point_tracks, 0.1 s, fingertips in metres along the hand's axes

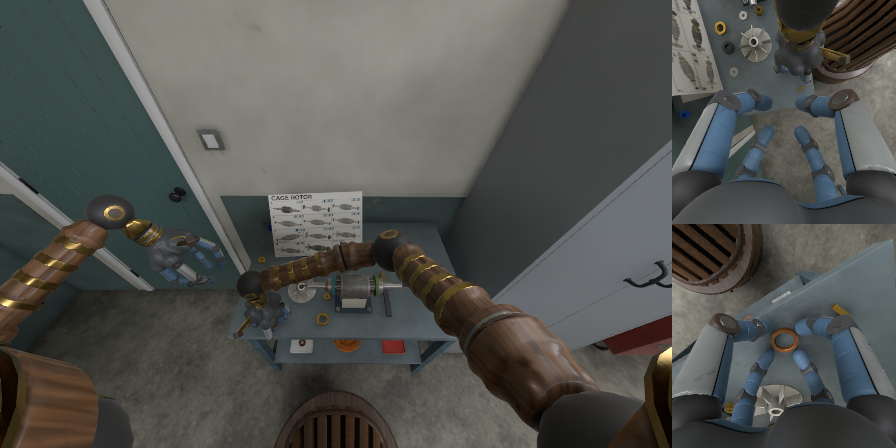R -247 372 856, 0 69 72, -26 -70 67, 51, tips 0 -36 179, 36 0 179, 0 35 179, -36 0 179. L -397 150 700, 42 63 66, 51 44 -74, 52, tips 0 36 179, 36 0 179, 0 -36 179, -36 0 179. Base. Head 0 46. Camera 894, 0 -69 -72
0: (263.3, 307.2, 0.769)
1: (271.0, 329.8, 0.832)
2: (269.8, 311.4, 0.880)
3 thumb: (0.000, -0.036, 0.179)
4 index: (0.036, 0.000, 0.179)
5 middle: (0.000, 0.035, 0.179)
6 ring: (-0.036, 0.000, 0.179)
10: (173.6, 249.8, 0.621)
11: (208.9, 278.1, 0.673)
12: (207.0, 264.2, 0.727)
13 thumb: (0.000, 0.036, 0.179)
14 index: (0.036, 0.000, 0.179)
15 middle: (0.000, -0.036, 0.179)
16 ring: (-0.036, 0.000, 0.179)
base: (0.000, 0.000, 0.000)
head: (-0.002, 0.804)

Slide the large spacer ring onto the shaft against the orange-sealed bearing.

0: (263.4, 307.4, 0.770)
1: (271.1, 329.1, 0.836)
2: (270.0, 312.5, 0.878)
3 thumb: (0.000, -0.030, 0.179)
4 index: (0.031, 0.000, 0.179)
5 middle: (0.000, 0.031, 0.179)
6 ring: (-0.030, 0.000, 0.179)
10: (173.6, 249.8, 0.622)
11: (208.9, 278.0, 0.674)
12: (207.0, 264.2, 0.727)
head: (-0.004, 0.807)
